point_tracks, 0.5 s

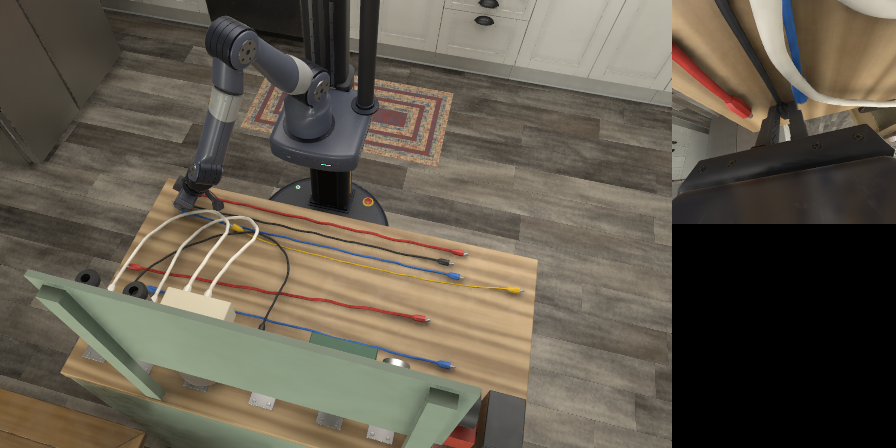R -451 -63 1561, -53 33 78, -26 81 -52, 16. Base. Camera 1288, -1 -54 -84
0: (192.8, 185.3, 1.467)
1: (182.1, 196.4, 1.570)
2: (177.0, 206.1, 1.552)
base: (0.000, 0.000, 0.000)

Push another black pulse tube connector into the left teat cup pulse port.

0: (191.0, 177.9, 1.437)
1: (178.5, 192.6, 1.535)
2: (175.9, 198.3, 1.524)
